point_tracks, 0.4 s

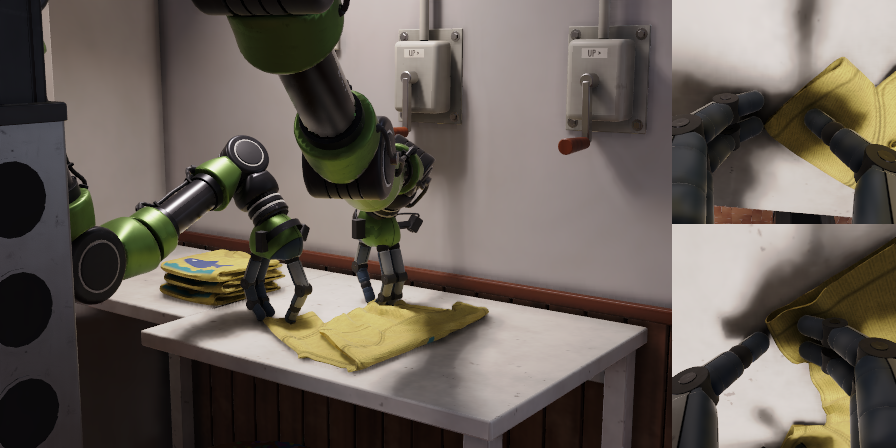R 68 118 1618, 1 98 19, 57 15 -81, 23, tips 0 -21 145, 12 19 147, -12 19 146. L -91 136 1532, 1 98 18, 81 10 -57, 33, tips 0 25 145, 12 -24 147, -12 -24 146. Base. Camera 431, -1 -98 -18
0: (375.9, 223.2, 1.595)
1: (368.6, 292.1, 1.635)
2: (384.2, 297.5, 1.601)
3: (0.000, -0.021, 0.145)
4: (0.012, 0.019, 0.147)
5: (-0.012, 0.019, 0.146)
10: (275.2, 234.9, 1.510)
11: (289.8, 313.0, 1.517)
12: (263.5, 307.9, 1.547)
13: (0.000, 0.025, 0.145)
14: (0.012, -0.024, 0.147)
15: (-0.012, -0.024, 0.146)
base: (0.000, 0.000, 0.000)

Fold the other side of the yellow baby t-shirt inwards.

0: (376.1, 225.8, 1.596)
1: (368.8, 294.7, 1.636)
2: (384.2, 300.1, 1.602)
3: (0.000, -0.020, 0.145)
4: (0.012, 0.020, 0.147)
10: (276.8, 237.7, 1.509)
11: (283.1, 314.3, 1.525)
12: (273.0, 312.3, 1.537)
13: (0.000, 0.000, 0.134)
14: (0.012, -0.004, 0.139)
15: (-0.012, -0.004, 0.139)
